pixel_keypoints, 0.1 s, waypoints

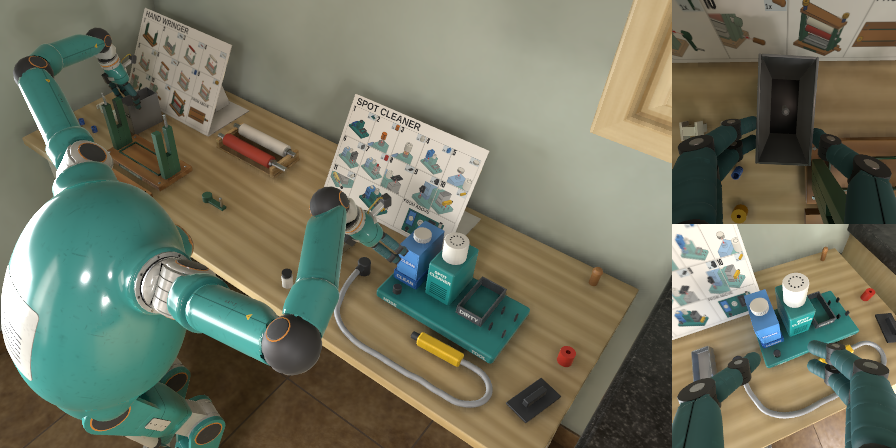R 114 41 1362, 54 32 78, 53 58 -61, 51, tips 0 -35 145, 12 34 146, -12 34 146. L -658 -395 2028, 14 59 79, 74 47 -49, 54, tips 0 36 146, 12 -35 146, -12 -35 147. Base. Camera 1219, 0 -72 -69

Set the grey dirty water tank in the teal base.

R523501500541510502562543499t500500500i500500500m500500500 L278257488298307491288297487t500470490i500524494m500524494 B500500500
